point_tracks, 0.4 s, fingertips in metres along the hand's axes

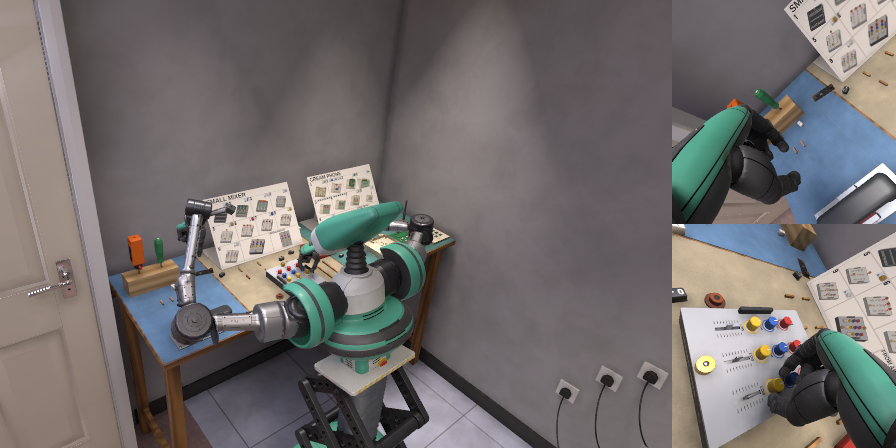R -117 184 1848, -11 88 46, -99 -12 1, 12, tips 15 28 124, 15 67 126, 7 43 69, -10 40 63, -22 40 56. L -450 83 1462, -8 89 45, 51 43 -75, 15, tips 15 -26 124, 15 -68 125, 6 -44 74, -9 -40 66, -21 -39 60. Base. Camera 1065, 8 -89 -45
0: (308.9, 242.6, 1.793)
1: (310.4, 268.4, 1.848)
2: (302.7, 267.4, 1.848)
3 thumb: (0.015, 0.028, 0.124)
4 index: (0.015, 0.067, 0.126)
5 middle: (0.007, 0.043, 0.069)
6 ring: (-0.010, 0.040, 0.063)
7 little: (-0.022, 0.040, 0.056)
10: (194.2, 215.3, 1.407)
11: (197.8, 251.0, 1.449)
12: (194.8, 246.0, 1.474)
13 thumb: (0.015, -0.026, 0.124)
14 index: (0.015, -0.068, 0.125)
15 middle: (0.006, -0.044, 0.074)
16 ring: (-0.009, -0.040, 0.066)
17 little: (-0.021, -0.039, 0.060)
base: (0.000, 0.000, 0.000)

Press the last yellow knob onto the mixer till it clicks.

0: (309.1, 241.3, 1.790)
1: (310.9, 267.2, 1.845)
2: (302.7, 266.1, 1.845)
3 thumb: (0.015, 0.027, 0.125)
5 middle: (0.006, 0.043, 0.072)
6 ring: (-0.010, 0.040, 0.066)
7 little: (-0.022, 0.040, 0.058)
10: (194.2, 215.3, 1.408)
11: (197.8, 251.0, 1.449)
12: (194.8, 246.0, 1.474)
13 thumb: (0.015, -0.025, 0.124)
